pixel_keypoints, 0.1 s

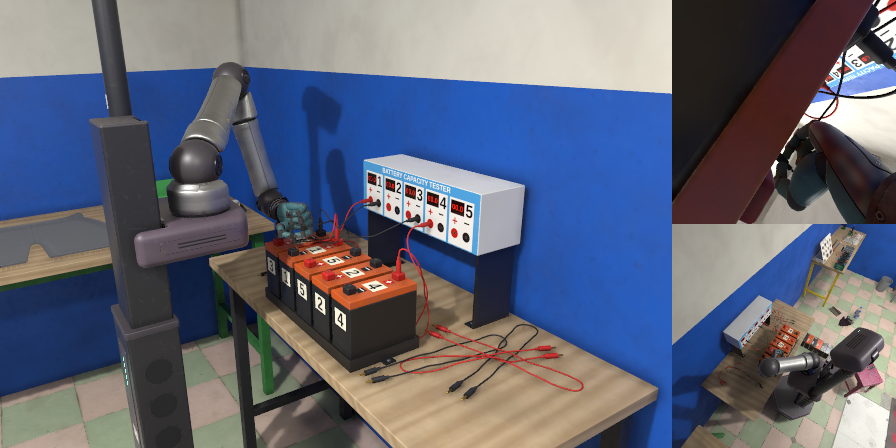R -110 30 1373, -16 38 -91, 99 1 -16, 0, tips 20 36 106, 19 55 107, 6 45 62, -10 43 56, -22 42 51. Base. Camera 1502, -2 -95 -32

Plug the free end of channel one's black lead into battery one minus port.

R466487499450513500460513499t503522488i506478481r500500499l501499500 B500500500
